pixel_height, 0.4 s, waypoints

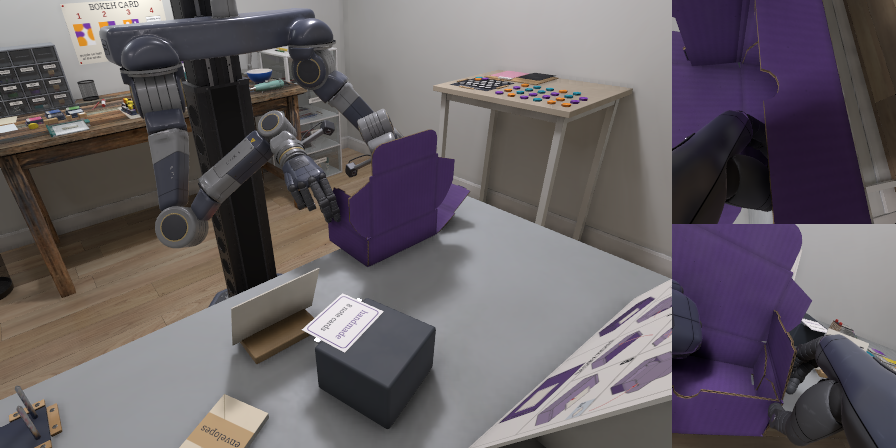R -32 411 752, 36 87 -34, 21 -43 -88, 23, tips 15 33 122, 21 79 126, 6 65 122, -9 40 60, -21 39 54. L 144 453 773, 60 75 -28, 39 4 92, 0, tips 17 -43 122, 23 -56 123, 9 -54 124, -10 -43 56, -22 -42 51. Base. Camera 473, -2 50 87, 100 5 0

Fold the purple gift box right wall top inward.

R334214065493498500526t499479502i502501500m500514503r500501505l499501505 L414229006503500501500t502475487i499511496m497513493r500500500l501501500 B500500500
